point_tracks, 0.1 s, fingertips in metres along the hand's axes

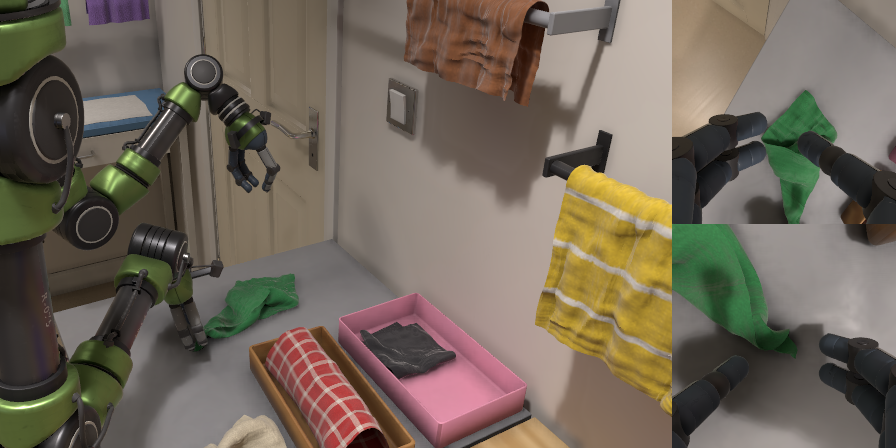R -255 187 1216, 17 81 56, 31 49 -81, 50, tips 0 -34 145, 12 33 147, -12 32 146. L -157 -81 1383, 17 84 52, 83 16 -53, 21, tips 0 18 143, 12 -20 145, -12 -20 145. Base. Camera 796, 2 -88 -47
0: (172.1, 276.1, 1.149)
1: (189.5, 316.1, 1.244)
2: (195.1, 340.2, 1.188)
3 thumb: (0.000, -0.034, 0.145)
4 index: (0.012, 0.033, 0.147)
5 middle: (-0.012, 0.032, 0.146)
10: (243.8, 129.4, 1.320)
11: (265.6, 184.6, 1.372)
12: (249.9, 181.9, 1.393)
13 thumb: (0.000, 0.018, 0.143)
14 index: (0.012, -0.020, 0.145)
15 middle: (-0.012, -0.020, 0.145)
base: (0.000, 0.000, 0.000)

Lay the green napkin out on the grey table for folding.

0: (166.4, 267.3, 1.133)
1: (188.7, 306.1, 1.231)
2: (194.9, 330.5, 1.174)
3 thumb: (0.000, -0.035, 0.145)
5 middle: (-0.012, 0.033, 0.146)
10: (252.2, 136.7, 1.313)
11: (273.8, 193.4, 1.359)
12: (256.4, 188.9, 1.388)
13 thumb: (0.000, 0.024, 0.145)
14 index: (0.012, -0.023, 0.146)
15 middle: (-0.012, -0.023, 0.147)
